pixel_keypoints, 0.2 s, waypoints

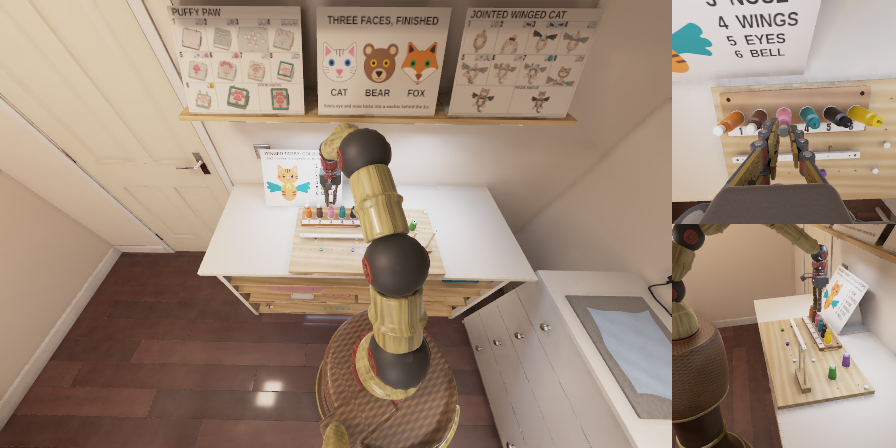R -24 -111 1071, 0 61 79, 100 2 -1, 15. Base. Camera 1812, 0 -60 -80

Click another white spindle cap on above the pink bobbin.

R494439509492466508496466508 B500500500
